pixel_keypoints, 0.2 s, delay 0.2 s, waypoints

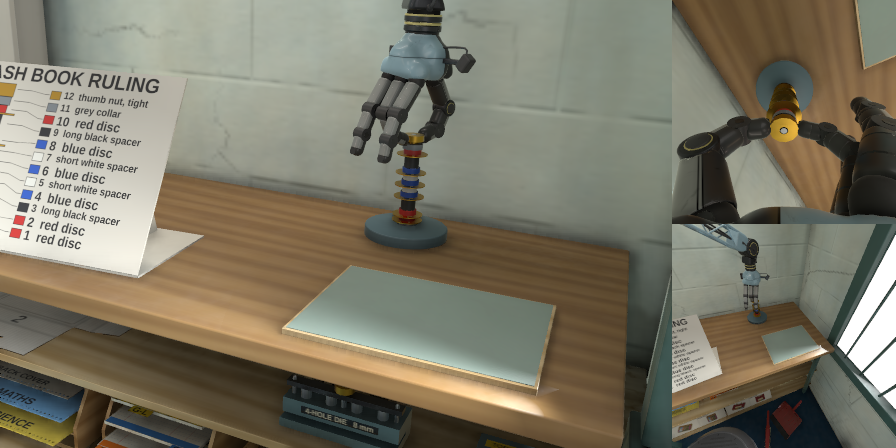R 129 -138 1116, -5 94 32, -76 18 -62, 30, tips 0 -28 158, 30 95 176, 0 25 160, -30 98 175. Base. Camera 385, 5 -95 -32

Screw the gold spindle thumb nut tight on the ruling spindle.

R581267503583374502566378503t500499500i500500500m500500501r500500500 B500500500
